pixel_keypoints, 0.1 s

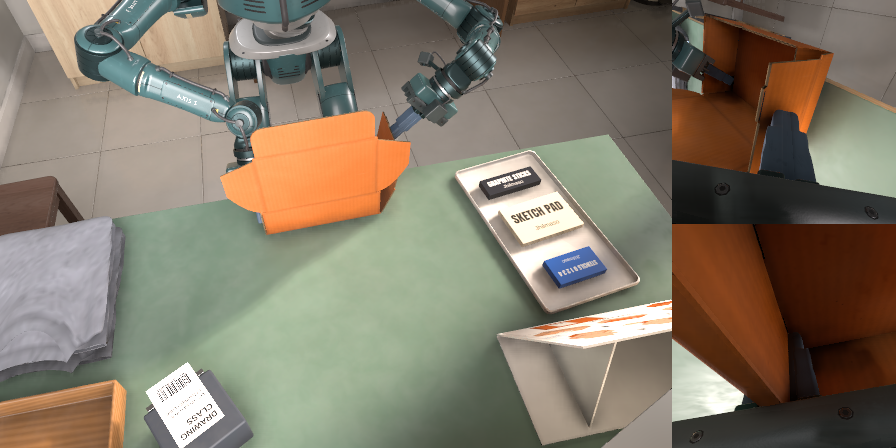R -151 -17 1116, 14 91 40, 98 -18 8, 9. L 122 -192 1097, -68 56 48, 71 32 62, 0. Base. Camera 1617, -5 -62 -78

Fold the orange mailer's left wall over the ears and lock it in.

R417408505424490504433487503 L580301480553373500531359482 B500500500
